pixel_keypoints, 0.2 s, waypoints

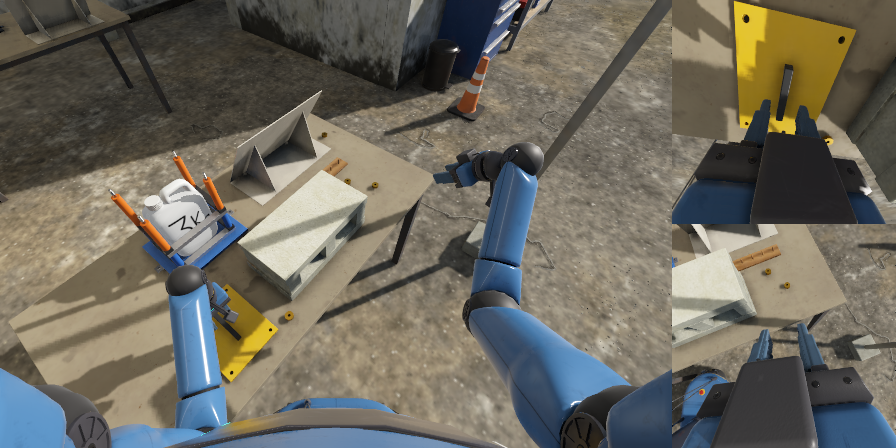R 295 -136 825, -37 -4 93, 79 -54 29, 38. L -316 255 822, 0 59 81, 63 -63 46, 38. Base. Head 0 54. Camera 910, 0 -58 -81

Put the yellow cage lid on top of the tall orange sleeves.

R642415500 L370617516394629514377654514 B500500500
